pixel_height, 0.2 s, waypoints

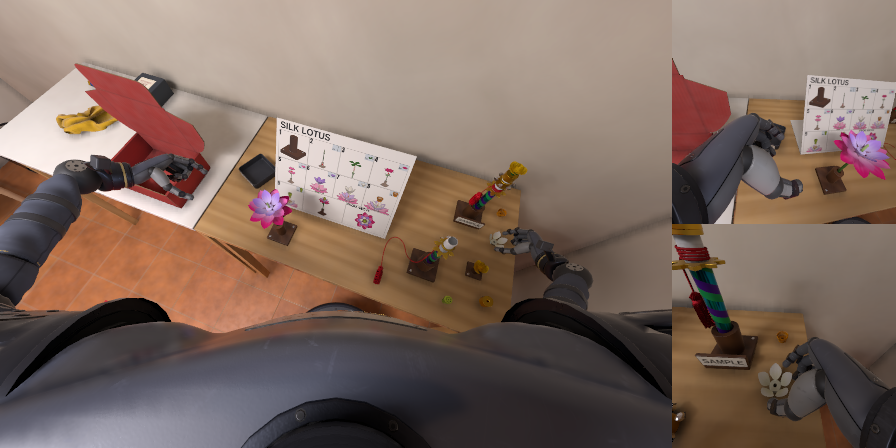R 551 770 282, -44 84 33, 60 0 80, 35, tips 15 12 125, 15 81 126, 6 44 74, -10 40 66, -22 39 59. L -381 570 377, 69 71 -15, -22 0 -98, 46, tips 15 -5 124, 15 -88 125, 6 -44 74, -10 -40 66, -21 -39 59. Base. Head 0 66. Camera 806, 0 91 41, 100 0 0

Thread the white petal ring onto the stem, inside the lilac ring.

R500241026500500500499t500500500i500500500m500500500r500500500l500501499 L195182236500500500499t500500500i500500500m500500500l500500500 B500500500 E501500
